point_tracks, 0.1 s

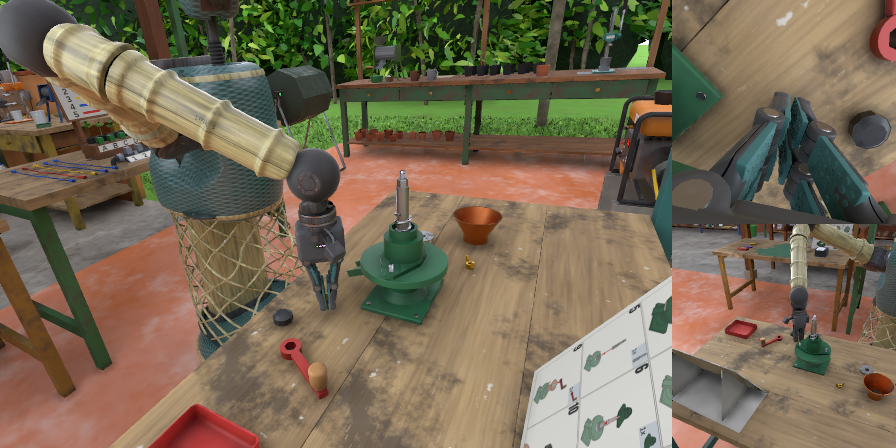R -17 132 706, 8 91 41, -99 11 -4, 3. Base. Camera 453, -8 -91 -41
0: (319.1, 236.2, 0.656)
1: (331.9, 293.4, 0.706)
2: (319.4, 294.9, 0.705)
base: (0.000, 0.000, 0.000)

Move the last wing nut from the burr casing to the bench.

0: (319.0, 241.4, 0.660)
1: (330.8, 298.0, 0.710)
2: (320.2, 299.4, 0.708)
base: (0.000, 0.000, -0.001)
